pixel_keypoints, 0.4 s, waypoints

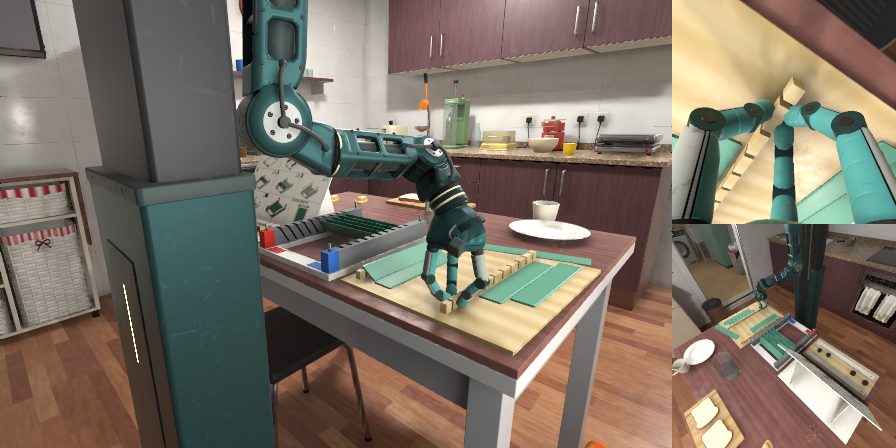R 200 125 653, 3 96 27, -69 -17 70, 7, tips 0 -18 152, 8 4 149, -7 4 148. Base. Camera 322, -2 -96 -26

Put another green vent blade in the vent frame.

R614509485616612490605607483t500528482i494483493m502485495 B500500500
